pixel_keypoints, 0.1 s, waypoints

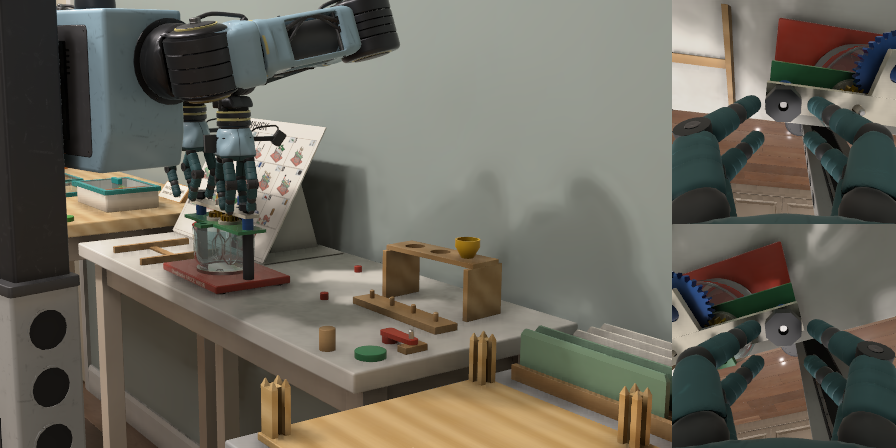R -174 -35 1725, 2 99 16, 30 15 -94, 38, tips 18 -27 131, 19 28 131, -19 27 131, -19 -27 131. L -273 -63 1875, 0 98 20, 65 15 -75, 39, tips 18 27 131, 19 -27 131, -19 -27 131, -19 27 131. Base. Camera 430, 0 -98 -18

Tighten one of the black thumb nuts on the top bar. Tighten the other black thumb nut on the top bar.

R402367492390469486421472502t500500500i500500500m500499500r500500500 L362356497380451507347449486t500500500i500499500m500500500r500500500 B500500500
